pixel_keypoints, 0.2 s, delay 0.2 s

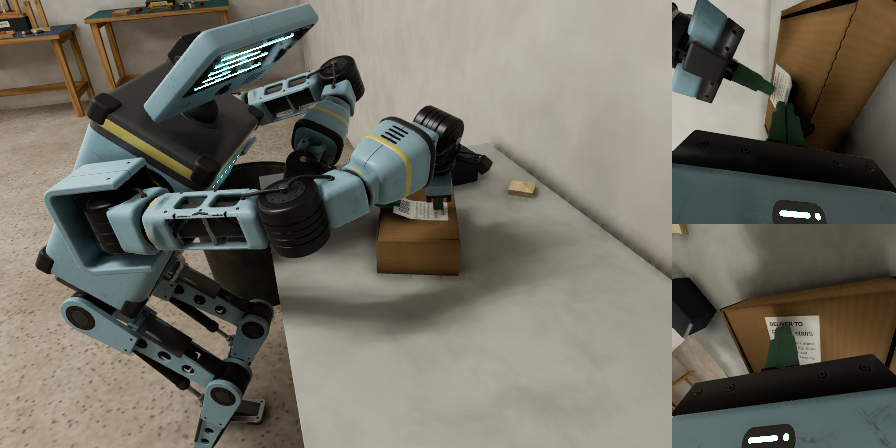R 214 -44 1021, 18 58 80, -8 82 -57, 0. L 123 -44 1034, 95 32 3, -28 79 55, 0. Base. Camera 1396, -7 -86 -51

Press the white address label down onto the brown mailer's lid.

R598412502598462504599476500 L496431507547466512552447505 B500500500
